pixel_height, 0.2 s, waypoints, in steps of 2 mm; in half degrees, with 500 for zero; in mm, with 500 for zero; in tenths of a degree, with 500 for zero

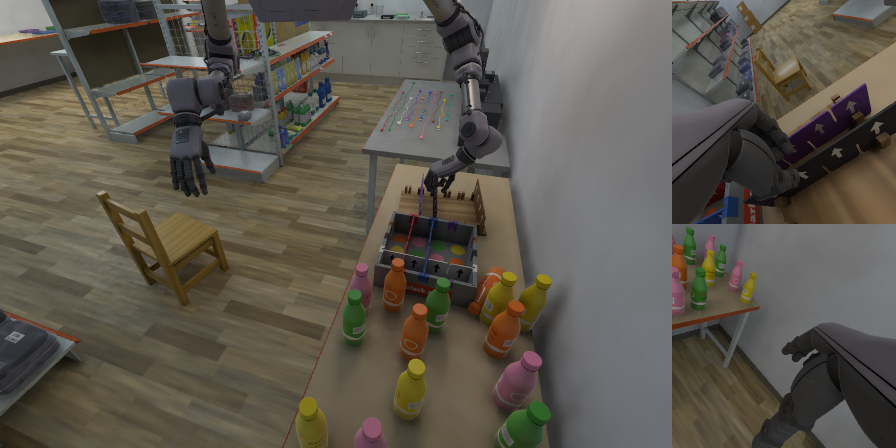R -352 430 740, 11 99 -4, 5 -5 -100, 96, tips 15 -12 123, 26 105 124, 5 106 125, -16 106 122, -40 102 103. L 339 603 946, 0 100 0, 97 0 -24, 20, tips 15 -29 124, 22 -64 125, 5 -64 125, -11 -40 65, -27 -38 59. Base. Camera 1496, -1 62 78, 100 2 0

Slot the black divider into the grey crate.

R205179533 L437189444500500500501t500500500i500501500m500500500r500500500l500500500 B500500500
